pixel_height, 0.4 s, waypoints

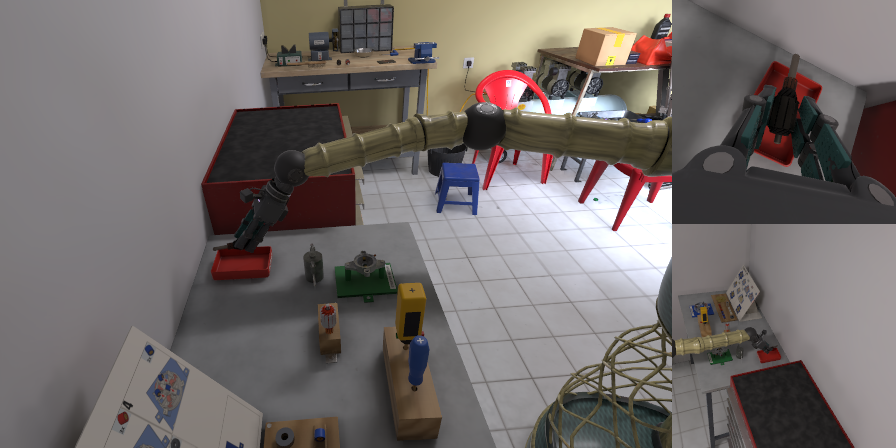R -257 604 804, -59 79 -15, -24 0 97, 31. Camera 695, -2 57 82, 100 4 0

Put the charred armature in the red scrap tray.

R247243076500500500469
